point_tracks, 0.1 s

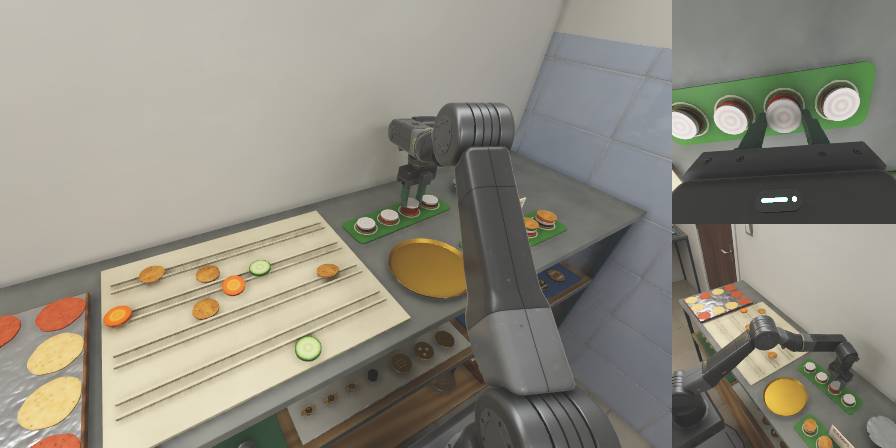R 234 -72 1036, -4 80 60, 87 -27 41, 50. Base. Camera 601, 3 -80 -60
0: (417.7, 164.6, 0.964)
1: (401.7, 202.4, 1.022)
2: (419.2, 197.0, 1.051)
base: (0.000, 0.000, 0.000)

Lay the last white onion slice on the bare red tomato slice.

0: (417.3, 167.5, 0.970)
1: (401.5, 204.7, 1.028)
2: (418.5, 199.5, 1.056)
